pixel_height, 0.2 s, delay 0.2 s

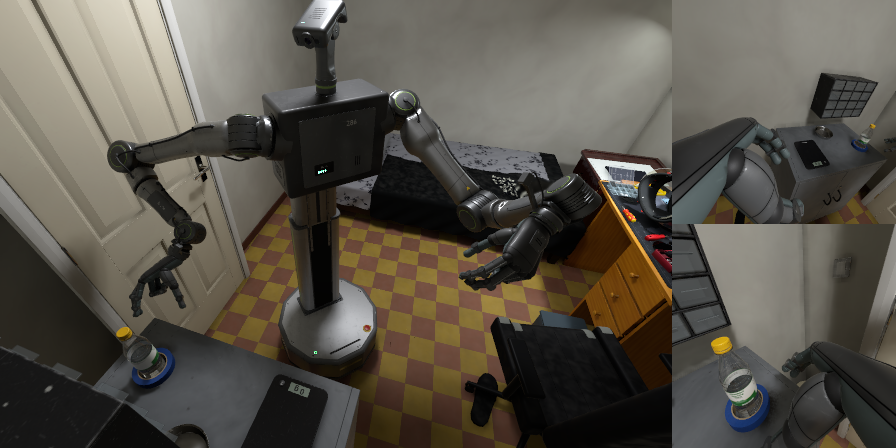R -548 807 543, 12 77 -63, -98 0 -20, 111, tips 18 -9 148, 28 120 150, 8 120 149, -11 48 78, -26 46 71. L 302 525 463, -63 74 23, 33 0 94, 61, tips 18 -16 148, 28 -95 149, 7 -95 149, -12 -48 79, -25 -46 71. Camera 946, 0 65 76, 100 0 0

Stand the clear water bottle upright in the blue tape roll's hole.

done
